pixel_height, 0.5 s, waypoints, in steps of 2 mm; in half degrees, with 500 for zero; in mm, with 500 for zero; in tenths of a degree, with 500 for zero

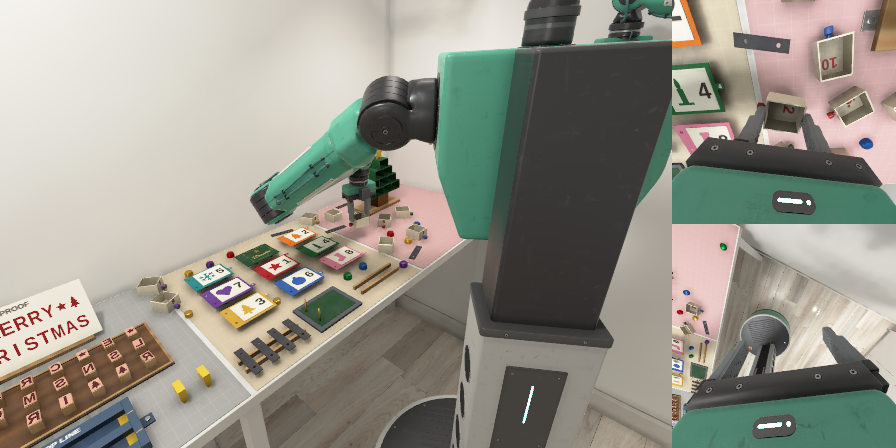R 719 122 1000, 0 100 0, 98 0 -20, 110. L 54 520 1150, -1 100 0, 87 1 50, 54. Base. Camera 1366, -2 43 90, 100 6 0

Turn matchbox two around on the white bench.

R609088622 L358215422500456500497 B500500500
